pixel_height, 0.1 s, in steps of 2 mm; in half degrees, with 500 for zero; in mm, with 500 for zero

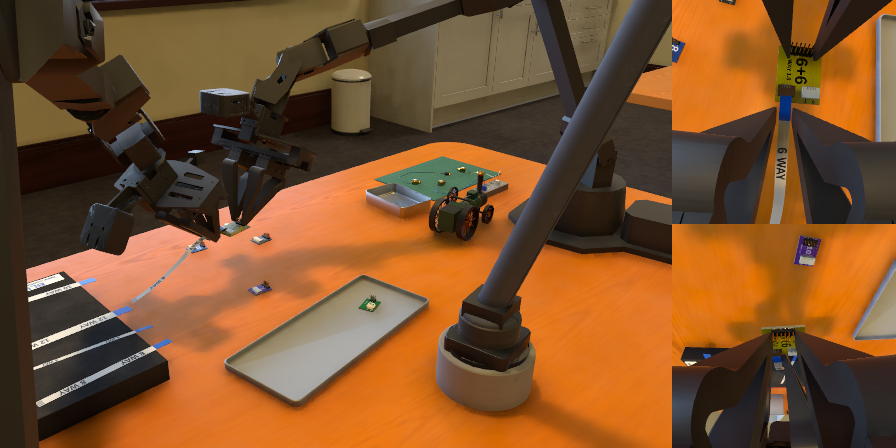R -122 336 780, -31 86 -41, 79 0 -61, 15. L -158 351 746, 35 85 38, 80 -6 -60, 10. Camera 1182, 0 41 91, 100 -1 0

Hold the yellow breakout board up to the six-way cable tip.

R239213423500500500495 L206233416500500500512
